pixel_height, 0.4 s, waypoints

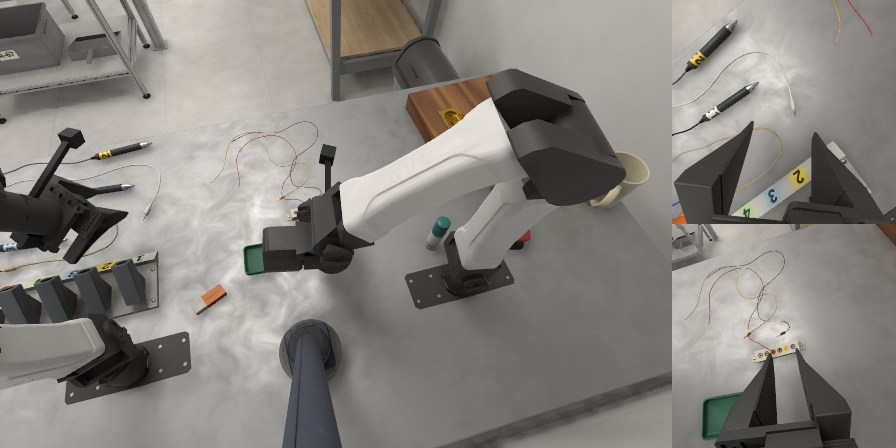R -31 548 350, -11 75 66, 99 0 17, 30. L -421 541 341, 12 91 39, 83 12 -54, 75. Camera 627, 0 88 48, 100 0 0

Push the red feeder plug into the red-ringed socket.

R344181115488500497500 L106202086
